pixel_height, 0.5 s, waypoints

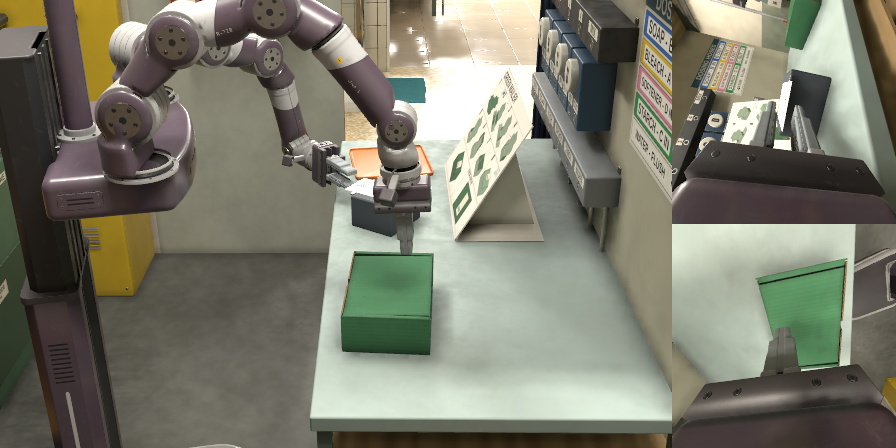R 100 730 1385, 7 100 -1, -99 7 12, 0. L 5 829 1912, 57 5 -82, -5 100 3, 24. Base. Camera 909, -1 44 90, 100 3 0

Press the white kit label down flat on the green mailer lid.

R410250179499500500500 L353180079500500500500 B500500500
